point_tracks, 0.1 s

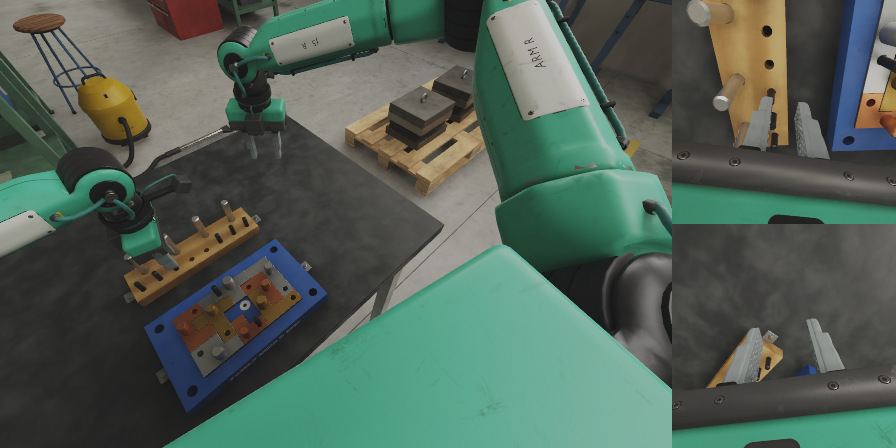R -162 -165 658, -2 61 80, 100 0 2, 45. L -329 66 559, 0 61 79, 51 68 -53, 24. Base. Camera 571, 0 -61 -79
0: (254.1, 102.7, 0.563)
1: (250.9, 151.5, 0.657)
2: (279.1, 151.8, 0.659)
10: (132.7, 218.3, 0.464)
11: (169.4, 264.8, 0.548)
12: (165.0, 248.3, 0.571)
base: (0.000, 0.000, 0.000)

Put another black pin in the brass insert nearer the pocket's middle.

0: (254.2, 102.8, 0.563)
1: (251.0, 151.6, 0.658)
2: (279.2, 151.8, 0.659)
10: (131.5, 219.2, 0.478)
11: (167.3, 264.3, 0.562)
12: (163.0, 248.1, 0.585)
